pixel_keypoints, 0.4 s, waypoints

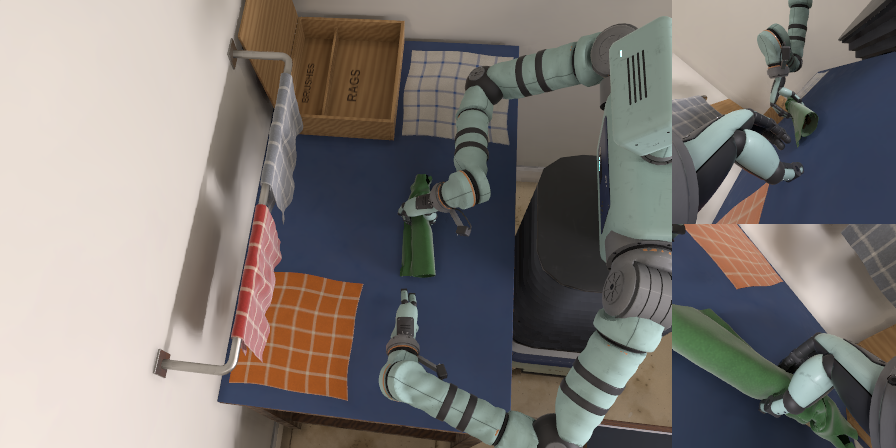R 181 -6 1431, 4 37 93, -99 -9 8, 33, tips 11 4 104, 15 48 106, 3 50 106. L 156 181 1341, 10 -11 99, 1 99 11, 30, tips 12 -18 104, 17 -60 105, 3 -61 105. Base. Camera 1364, -9 -38 -92

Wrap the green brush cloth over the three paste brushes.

R581463500585495500569493499t503522498i501484494m501492496 L572646500571643500571605499t500500500m500500500 B500500500
